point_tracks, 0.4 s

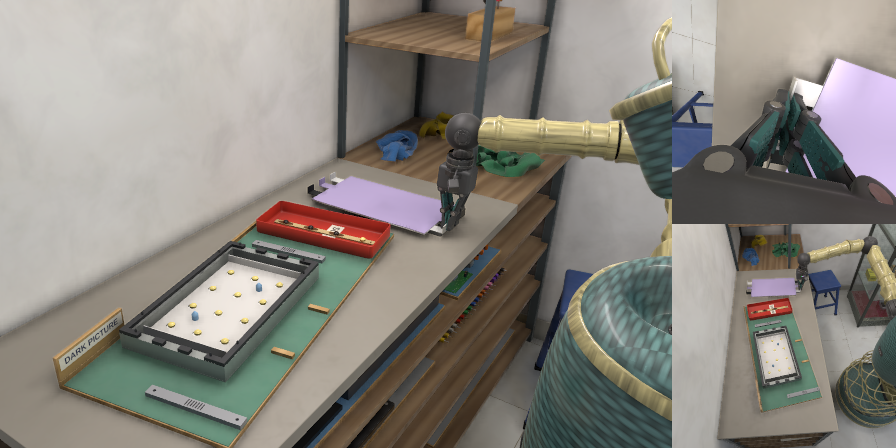R 282 -8 1577, -5 88 47, -83 -31 48, 2. Camera 741, 1 -89 -46
0: (456.4, 175.1, 1.520)
1: (453.5, 221.0, 1.572)
2: (445.5, 218.3, 1.582)

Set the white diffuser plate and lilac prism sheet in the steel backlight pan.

0: (458.4, 173.9, 1.516)
1: (453.2, 219.3, 1.570)
2: (445.9, 216.6, 1.579)
